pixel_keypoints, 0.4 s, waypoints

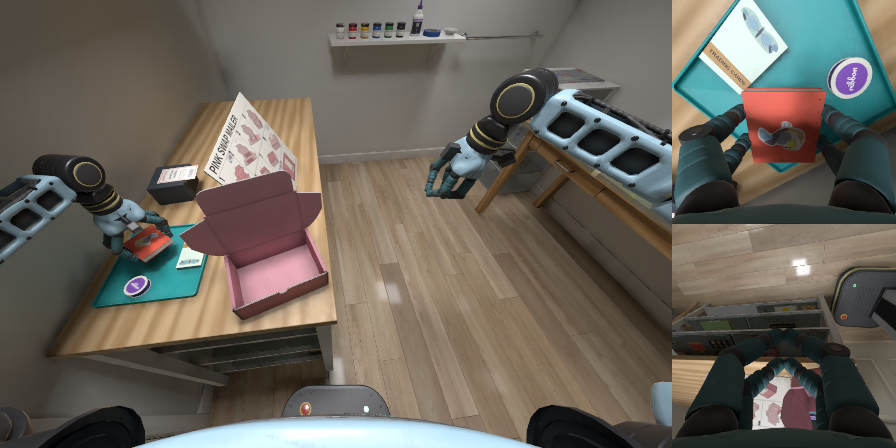R 235 -76 518, -21 52 83, 0 85 -53, 0, tips 19 -7 130, 19 6 131, -19 7 130, -19 -6 130. L -491 47 584, 0 64 77, -54 64 -54, 71, tips 19 43 131, 19 -44 131, -19 -43 131, -19 44 131. Base. Head 0 50. Camera 549, 0 -64 -77

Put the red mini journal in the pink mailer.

R638388496599445497601455497t500501499i500496498m500497499r500503498 L269532237292598290332563278t500493500i500511500m500513500r500487500 B500500500
